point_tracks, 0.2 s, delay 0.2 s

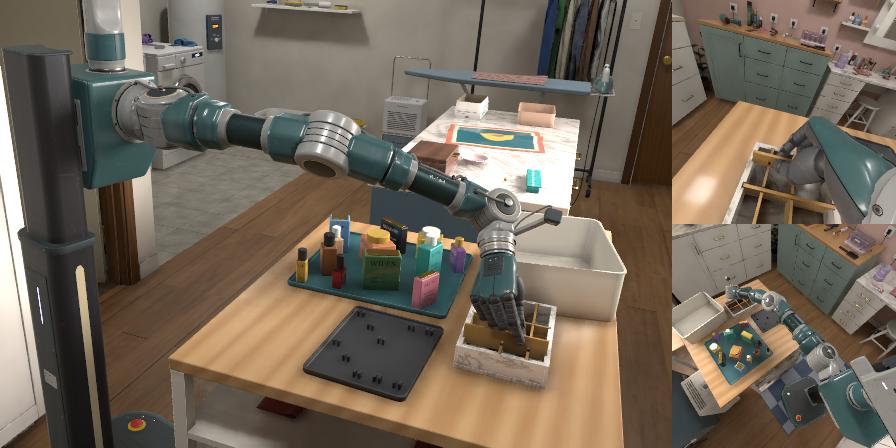R 304 185 1054, 30 95 8, -48 22 -85, 0, tips 16 40 124, 17 54 126, 7 45 62, -10 43 56, -22 42 51. Base. Camera 618, 4 -93 -37
0: (498.0, 266.4, 1.044)
1: (519.4, 332.5, 1.062)
2: (516.6, 337.0, 1.045)
3: (0.016, 0.040, 0.124)
4: (0.017, 0.054, 0.126)
5: (0.007, 0.045, 0.062)
6: (-0.010, 0.043, 0.056)
7: (-0.022, 0.042, 0.051)
base: (0.000, 0.000, 0.000)

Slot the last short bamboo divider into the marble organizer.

0: (497.2, 272.3, 1.047)
1: (518.5, 338.0, 1.066)
2: (515.7, 342.6, 1.049)
3: (0.019, 0.051, 0.120)
4: (0.018, 0.042, 0.121)
5: (0.007, 0.045, 0.063)
6: (-0.010, 0.042, 0.056)
7: (-0.021, 0.041, 0.051)
